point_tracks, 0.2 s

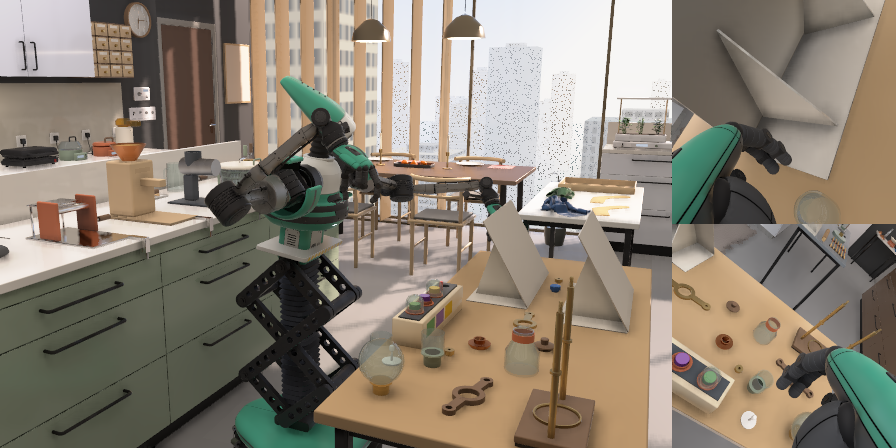R 62 -72 1696, 0 98 22, 89 10 -44, 64, tips 15 7 124, 24 86 126, 7 86 125, -10 41 66, -22 39 59. L 609 62 2477, 0 98 20, -37 -19 91, 64, tips 15 -7 124, 24 -86 126, 6 -86 125, -10 -41 66, -21 -39 59. Base. Camera 1470, 0 -98 -21
0: (359.4, 149.3, 1.669)
1: (344.3, 194.1, 1.714)
2: (373.6, 196.8, 1.677)
3: (0.015, 0.007, 0.124)
4: (0.024, 0.086, 0.126)
5: (0.007, 0.086, 0.125)
6: (-0.010, 0.041, 0.066)
7: (-0.022, 0.039, 0.059)
10: (496.8, 208.4, 2.453)
11: (488.6, 237.2, 2.516)
12: (501.8, 241.8, 2.439)
13: (0.015, -0.007, 0.124)
14: (0.024, -0.086, 0.126)
15: (0.006, -0.086, 0.125)
16: (-0.010, -0.041, 0.066)
17: (-0.021, -0.039, 0.059)
base: (0.000, 0.000, 0.000)

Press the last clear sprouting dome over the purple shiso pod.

0: (359.2, 149.3, 1.669)
1: (344.1, 194.1, 1.714)
2: (373.4, 196.8, 1.677)
4: (0.024, 0.087, 0.126)
7: (-0.021, 0.039, 0.059)
10: (497.4, 213.6, 2.459)
11: (489.2, 242.0, 2.523)
12: (502.5, 247.0, 2.446)
13: (0.015, -0.006, 0.124)
15: (0.006, -0.087, 0.125)
